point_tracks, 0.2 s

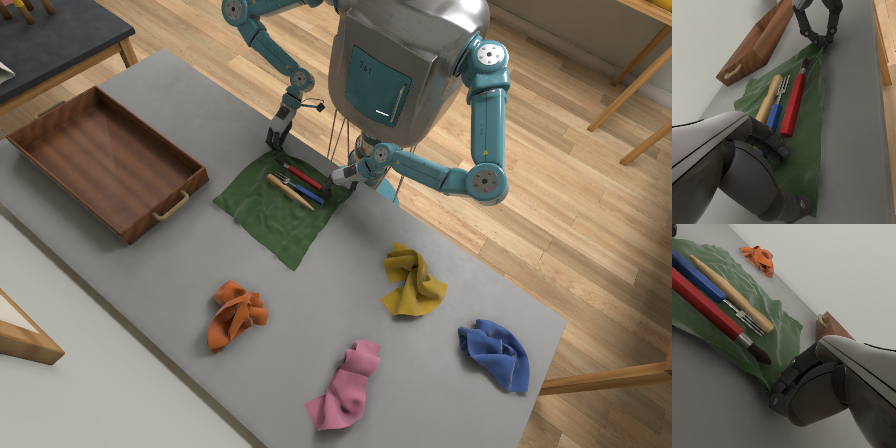R -195 -268 1233, -22 58 78, -56 58 -59, 0, tips 16 43 122, 21 56 124, 5 57 123. L 13 -106 1175, -12 47 87, 98 -7 17, 52, tips 15 -13 125, 21 -80 125, 4 -80 125. Base. Camera 1792, 12 -47 -87
0: (281.2, 115.0, 1.138)
1: (279.4, 142.4, 1.238)
2: (275.5, 145.1, 1.227)
3: (0.016, 0.043, 0.122)
4: (0.021, 0.056, 0.124)
5: (0.005, 0.057, 0.123)
10: (344.3, 167.6, 1.070)
11: (349.9, 189.5, 1.181)
12: (328.0, 190.7, 1.169)
13: (0.015, -0.013, 0.125)
14: (0.021, -0.080, 0.125)
15: (0.004, -0.080, 0.125)
base: (0.000, 0.000, 0.000)

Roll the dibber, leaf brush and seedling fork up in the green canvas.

0: (281.2, 115.0, 1.138)
1: (279.5, 142.4, 1.238)
2: (275.5, 145.1, 1.226)
3: (0.017, 0.047, 0.120)
4: (0.021, 0.051, 0.122)
5: (0.005, 0.056, 0.123)
10: (344.1, 168.6, 1.074)
11: (349.6, 190.3, 1.185)
12: (327.9, 191.5, 1.173)
15: (0.004, -0.081, 0.125)
